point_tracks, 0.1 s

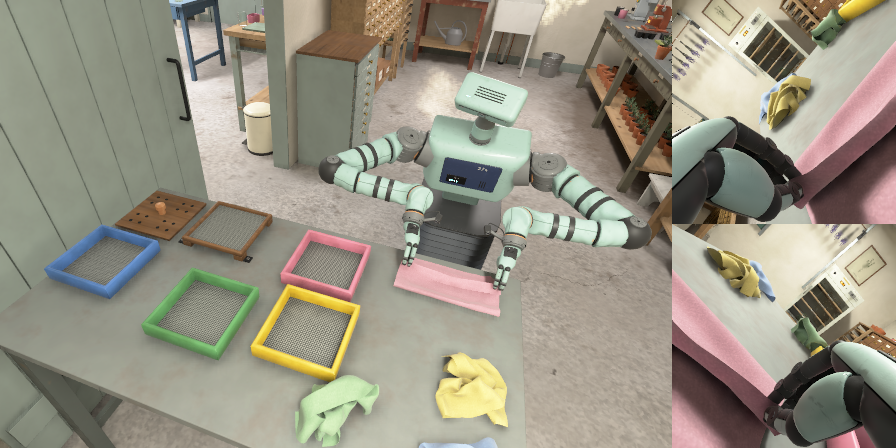R 215 113 1172, -15 93 34, -23 30 -93, 0, tips 14 36 102, 18 48 105, 3 48 104. L 459 174 1114, -15 93 34, 36 -27 89, 0, tips 13 -37 102, 18 -48 105, 4 -47 104. Base. Camera 858, 4 -77 -63
0: (415.9, 223.5, 1.131)
1: (407.1, 259.4, 1.181)
2: (406.8, 262.0, 1.163)
3: (0.014, 0.036, 0.102)
4: (0.018, 0.048, 0.105)
5: (0.003, 0.048, 0.104)
10: (509.2, 245.8, 1.073)
11: (496.3, 282.6, 1.122)
12: (496.4, 285.5, 1.105)
13: (0.013, -0.037, 0.102)
14: (0.018, -0.048, 0.105)
15: (0.004, -0.047, 0.104)
base: (0.000, 0.000, 0.000)

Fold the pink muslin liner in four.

0: (416.1, 223.8, 1.134)
1: (407.3, 259.6, 1.184)
2: (406.9, 262.3, 1.165)
3: (0.014, 0.043, 0.100)
4: (0.017, 0.041, 0.102)
5: (0.003, 0.047, 0.103)
10: (508.7, 246.1, 1.075)
11: (495.9, 282.8, 1.125)
12: (495.9, 285.7, 1.108)
13: (0.014, -0.044, 0.099)
14: (0.018, -0.042, 0.102)
15: (0.004, -0.045, 0.103)
